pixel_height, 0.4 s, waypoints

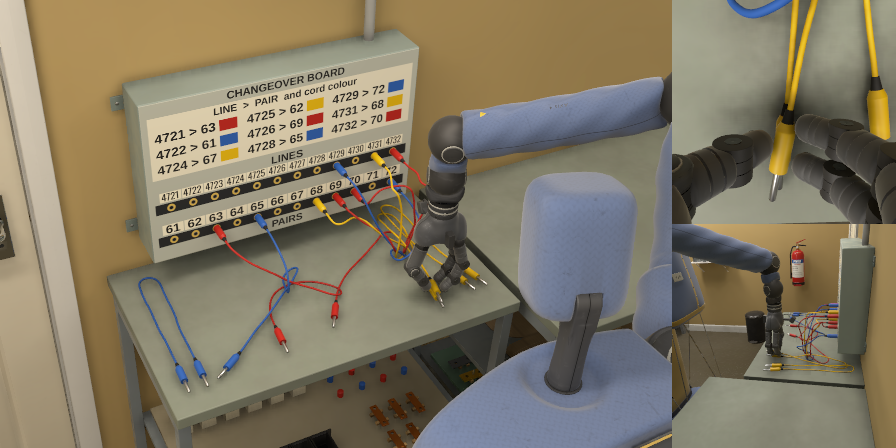R 246 1274 1516, 0 100 -1, 93 0 37, 14, tips 0 -20 176, 15 17 178, -15 17 178. Base. Camera 1312, 2 60 80, 100 -3 0

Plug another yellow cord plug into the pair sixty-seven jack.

R433281034495494498503t500499500i500502500m500502500 B500500500
